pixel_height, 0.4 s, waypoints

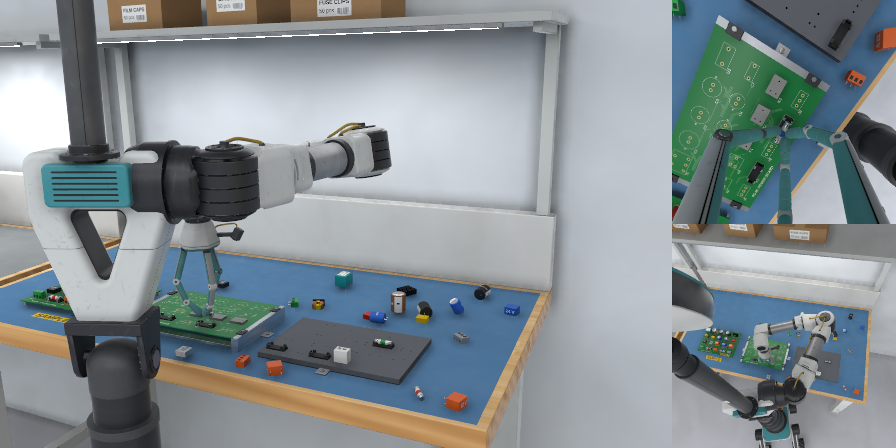R -297 531 1349, 0 100 -1, -42 -1 -91, 6, tips 0 -12 199, 5 6 197, -6 5 197. Base. Camera 599, -1 25 97, 100 2 0

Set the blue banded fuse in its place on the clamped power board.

R204311065501500501494t500507497i496495498m504495498 B500500500
